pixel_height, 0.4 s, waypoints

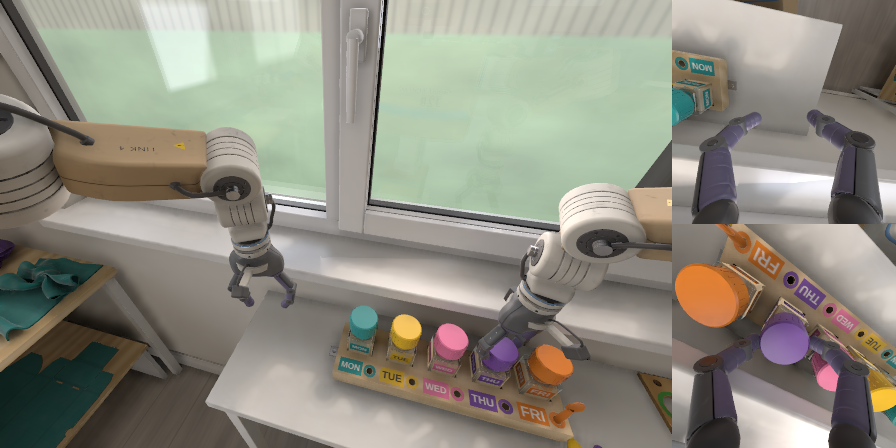R 314 503 264, 1 100 0, -96 1 -30, 54, tips 0 -35 146, 0 36 147. L -138 456 335, 0 100 0, -100 0 4, 54, tips 0 35 146, 0 -35 147. Base. Camera 639, 0 61 79, 100 0 0

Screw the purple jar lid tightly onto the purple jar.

R501347134500534500482t500524493i500465489 L266300183500500500499t500500500i500499500 B500500500
